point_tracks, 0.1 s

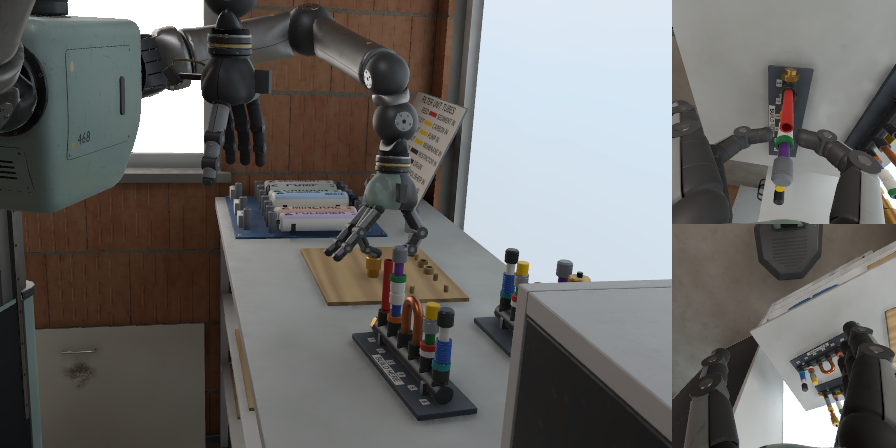R -149 -84 1075, -4 96 27, 20 -25 95, 126, tips 0 -75 145, 23 74 147, 0 74 147, -23 74 147. L 89 58 1335, -5 99 12, 95 1 31, 23, tips 0 21 128, 23 -99 132, 0 -19 130, -23 -99 133. Base. Camera 573, 4 -96 -27
0: (228.5, 75.0, 1.043)
1: (209.2, 172.6, 1.005)
2: (244.2, 153.8, 1.144)
3: (0.000, -0.075, 0.145)
4: (0.023, 0.074, 0.147)
5: (0.000, 0.074, 0.147)
6: (-0.023, 0.074, 0.147)
10: (390.7, 187.2, 1.320)
11: (398.2, 256.4, 1.341)
12: (375.1, 256.6, 1.328)
13: (0.000, 0.021, 0.128)
14: (0.023, -0.099, 0.132)
15: (0.000, -0.019, 0.130)
16: (-0.023, -0.099, 0.133)
base: (0.000, 0.000, 0.000)

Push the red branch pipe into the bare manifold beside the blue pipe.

0: (228.5, 75.0, 1.043)
1: (209.1, 172.5, 1.006)
2: (244.2, 153.8, 1.144)
10: (390.6, 187.3, 1.320)
11: (398.0, 256.6, 1.341)
12: (375.3, 256.7, 1.328)
14: (0.023, -0.101, 0.130)
16: (-0.023, -0.102, 0.130)
